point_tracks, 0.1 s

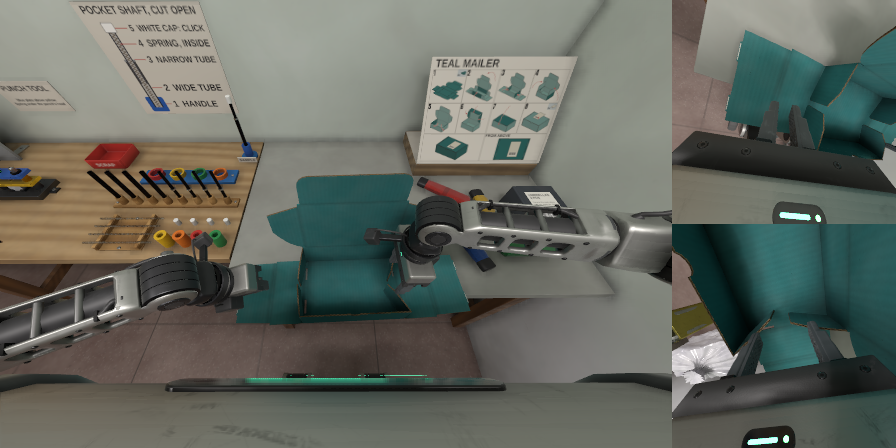R 140 114 509, -6 57 82, -2 -82 57, 64. L -171 138 493, 25 30 92, 94 -29 -16, 16. Base. Head 0 55. Camera 1326, 0 -57 -82
0: (415.4, 248.0, 0.410)
1: (400.2, 291.4, 0.485)
2: (393.5, 256.3, 0.532)
10: (217.9, 283.3, 0.383)
11: (264.9, 283.8, 0.491)
12: (250.3, 287.9, 0.496)
base: (0.000, 0.000, 0.000)
head: (-0.001, 0.960)

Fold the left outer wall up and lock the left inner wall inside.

0: (414.8, 250.2, 0.416)
1: (400.4, 293.5, 0.490)
2: (393.6, 258.3, 0.538)
10: (188.0, 296.1, 0.395)
11: (244.9, 296.3, 0.495)
12: (232.1, 302.7, 0.502)
head: (-0.003, 0.958)
